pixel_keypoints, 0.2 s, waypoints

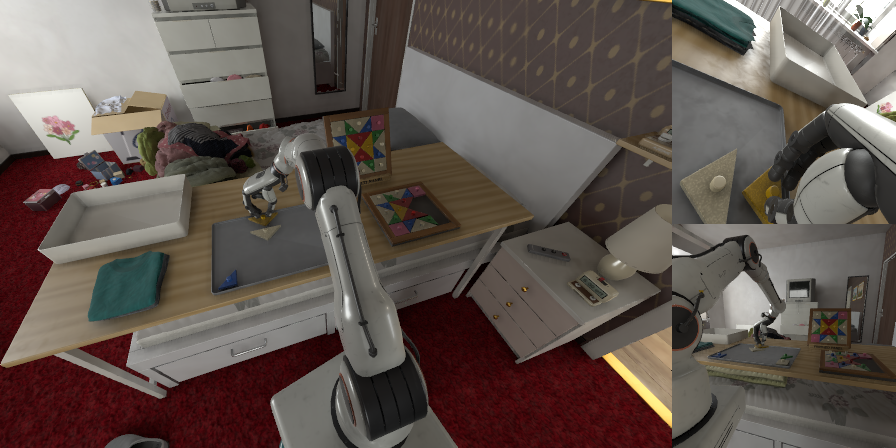R -282 -45 989, -5 69 72, -100 -8 1, 17, tips 21 48 176, 34 85 178, 9 86 177, -14 57 93, -30 56 84. Base. Camera 728, 0 -69 -72

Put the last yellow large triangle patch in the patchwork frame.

R422447506430484506424483505t500501500i500500500m500500500r500501500l500500500 B500500500
